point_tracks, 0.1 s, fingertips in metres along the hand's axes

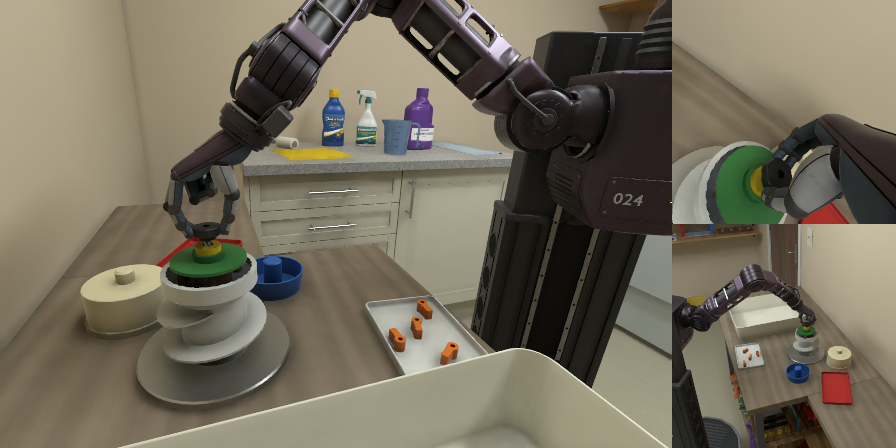R -158 3 427, -3 94 34, -99 2 -16, 26, tips 13 20 104, 20 58 105, 5 58 105, -8 36 47, -18 35 43. Base. Camera 1139, 4 -94 -34
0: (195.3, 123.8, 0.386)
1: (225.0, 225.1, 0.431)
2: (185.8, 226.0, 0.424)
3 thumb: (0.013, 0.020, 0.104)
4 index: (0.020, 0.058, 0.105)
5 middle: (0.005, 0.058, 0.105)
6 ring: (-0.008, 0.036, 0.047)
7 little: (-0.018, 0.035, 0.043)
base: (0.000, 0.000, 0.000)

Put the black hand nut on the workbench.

0: (195.4, 121.2, 0.386)
1: (218.7, 223.1, 0.429)
2: (192.4, 223.7, 0.424)
3 thumb: (0.015, 0.041, 0.097)
4 index: (0.019, 0.047, 0.102)
5 middle: (0.005, 0.048, 0.102)
6 ring: (-0.008, 0.035, 0.048)
